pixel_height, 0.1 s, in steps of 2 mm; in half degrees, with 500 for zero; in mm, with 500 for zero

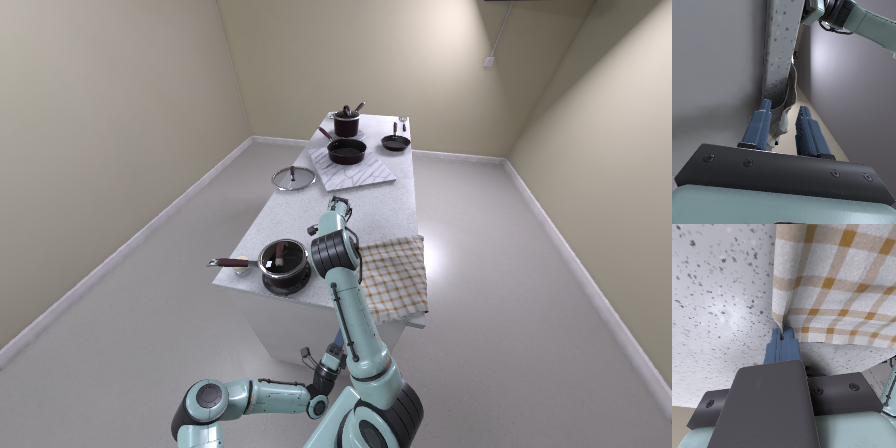R -30 704 560, -18 98 -12, 54 0 -84, 3. L 35 739 297, 43 -36 83, -7 -93 -37, 34. Camera 1624, 0 69 72, 100 0 0

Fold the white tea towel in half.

R328253460500500500502 L346324442500500500489
